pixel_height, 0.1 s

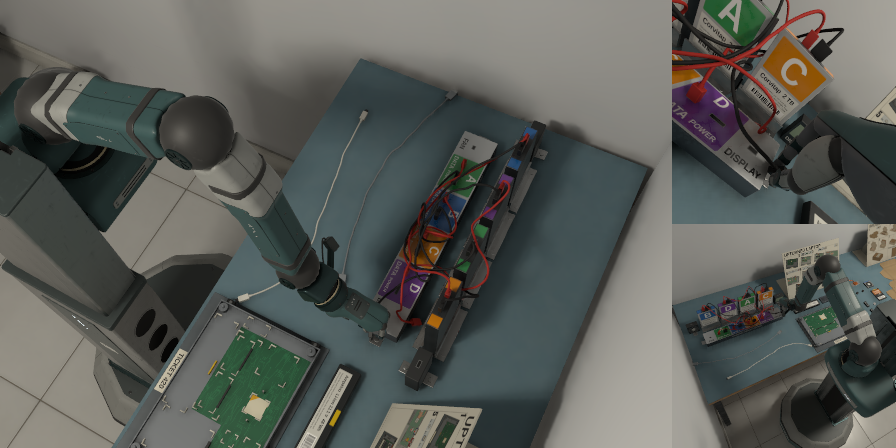R -31 1385 469, 7 100 -3, 88 -8 -48, 0, tips 11 36 125, 17 53 126, 6 45 64. Base. Camera 1431, -7 89 45, 100 7 0

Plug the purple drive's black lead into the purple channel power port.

R372328040500500500501t503512497i502490497m500500500 B500500500
